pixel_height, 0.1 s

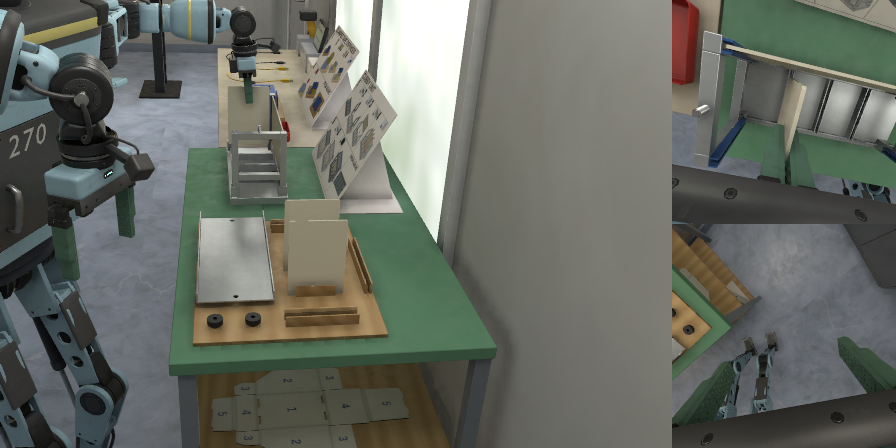R -279 444 782, 0 100 0, -31 0 -95, 110. L -210 569 1876, 8 100 1, 16 0 -99, 2. Base. Camera 772, 2 45 89, 100 -5 0

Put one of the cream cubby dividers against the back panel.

R099247328 L248098199501500500498 B500500500
